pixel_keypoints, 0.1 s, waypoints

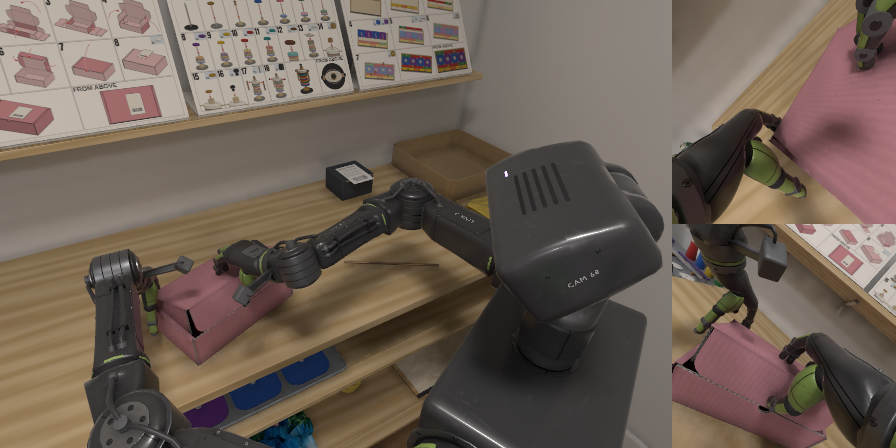R -213 119 873, -35 59 73, -68 -69 23, 61, tips 14 8 124, 24 83 125, 6 83 125, -10 41 62, -22 40 56. L -378 177 873, -2 82 58, 34 55 -76, 96, tips 15 8 124, 23 -104 125, 6 -101 126, -10 -40 66, -21 -39 60. Base. Camera 1466, 2 -82 -57

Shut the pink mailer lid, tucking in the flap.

R408540505407604506388570502t500502500i500499500m500498500r500500501l501500501 L304561501318656503318600498t500499500i500506502m500500500r500500500l500500500 B501500500
